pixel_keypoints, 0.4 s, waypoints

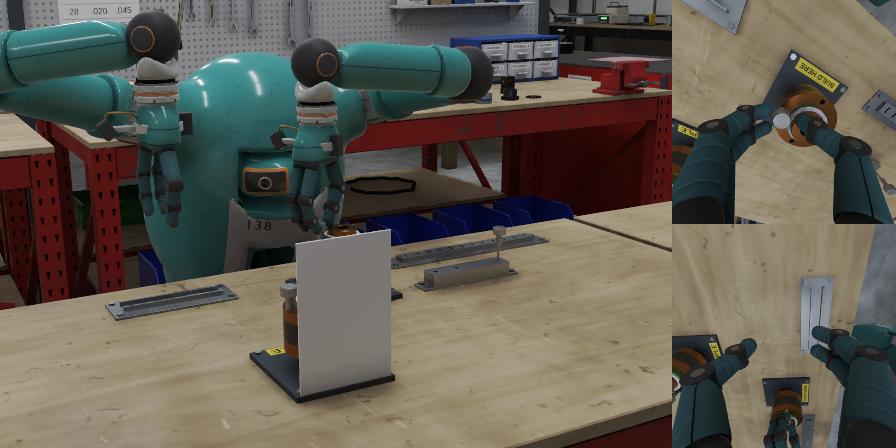R -240 -20 1247, 1 97 25, -45 -21 87, 61, tips 0 -40 146, 12 38 147, -12 38 147. L -25 -7 1357, 2 97 25, 59 -22 78, 25, tips 0 22 145, 12 -20 146, -12 -21 147. Base. Camera 1320, -2 -97 -26

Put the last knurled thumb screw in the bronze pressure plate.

R323350500338487499320468502t500499500i500500500m500501500 L491349499498461502486472496t500501500i500498500m500500500 B500500500
